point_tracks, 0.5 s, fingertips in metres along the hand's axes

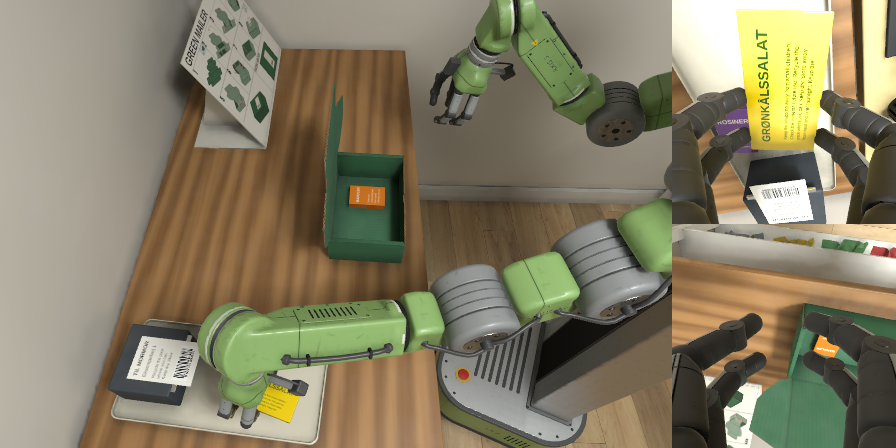R 235 -248 959, -24 45 86, 10 89 -44, 32, tips 19 -24 146, 18 24 147, -18 24 146, -18 -24 146. L -138 275 738, -9 54 84, -33 78 -53, 53, tips 18 34 146, 18 -36 146, -18 -35 146, -18 34 146. Base. Camera 867, 0 -55 -83
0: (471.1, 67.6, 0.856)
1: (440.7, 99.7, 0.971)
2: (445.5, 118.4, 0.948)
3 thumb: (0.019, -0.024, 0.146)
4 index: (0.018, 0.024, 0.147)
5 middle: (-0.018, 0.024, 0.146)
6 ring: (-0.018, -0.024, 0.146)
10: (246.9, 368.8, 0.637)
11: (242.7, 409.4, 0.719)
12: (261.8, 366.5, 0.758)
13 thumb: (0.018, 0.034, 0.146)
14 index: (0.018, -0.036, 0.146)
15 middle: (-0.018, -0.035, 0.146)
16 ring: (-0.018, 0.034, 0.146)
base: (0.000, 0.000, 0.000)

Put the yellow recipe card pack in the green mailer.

0: (471.1, 67.5, 0.856)
1: (440.6, 99.6, 0.971)
2: (445.5, 118.4, 0.948)
6 ring: (-0.018, -0.024, 0.147)
10: (289.6, 312.3, 0.662)
11: (283.6, 350.6, 0.751)
12: (294.1, 318.5, 0.780)
13 thumb: (0.018, 0.026, 0.145)
14 index: (0.018, -0.024, 0.144)
15 middle: (-0.018, -0.022, 0.144)
16 ring: (-0.018, 0.022, 0.144)
